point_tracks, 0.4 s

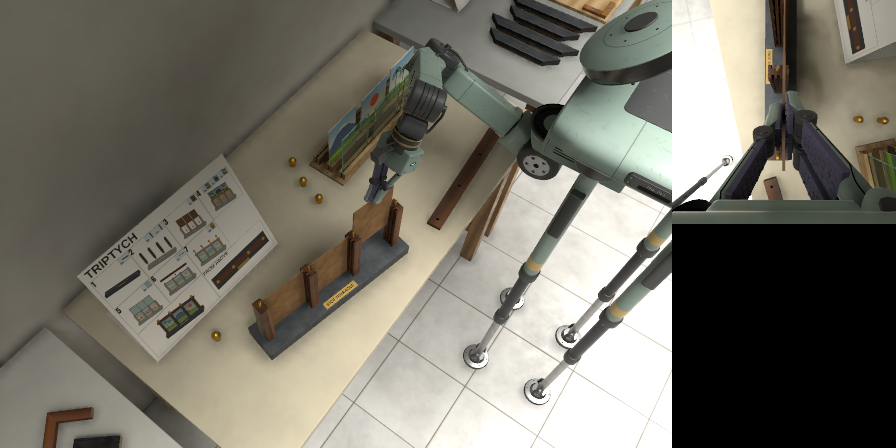R 89 -63 1298, -34 72 60, -65 -65 40, 2. Base. Camera 1360, 0 -53 -85
0: (397.5, 151.1, 1.225)
1: (378.7, 197.4, 1.293)
2: (371.9, 191.1, 1.302)
base: (0.000, 0.000, 0.000)

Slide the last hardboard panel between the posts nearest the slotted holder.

0: (394.6, 170.3, 1.283)
1: (376.6, 213.4, 1.351)
2: (370.7, 207.9, 1.359)
